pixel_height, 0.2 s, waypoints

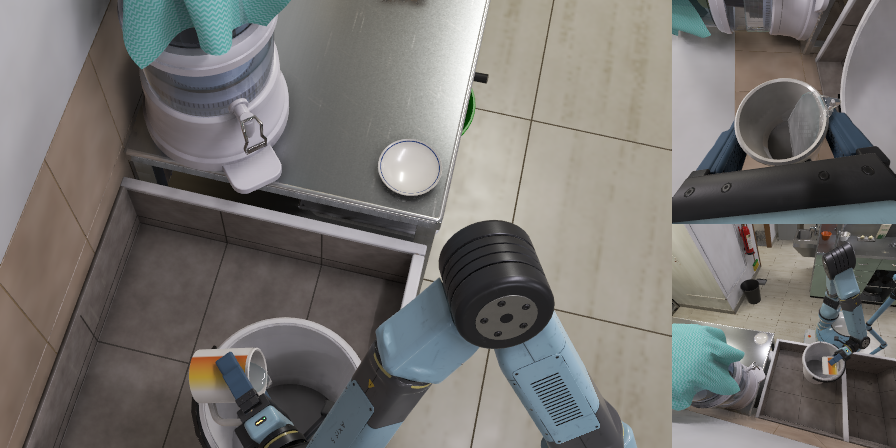R -125 1452 413, -50 19 84, 30 95 -4, 82. Camera 1649, 1 91 41, 100 -2 0

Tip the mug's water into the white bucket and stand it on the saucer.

R238372199501501516490
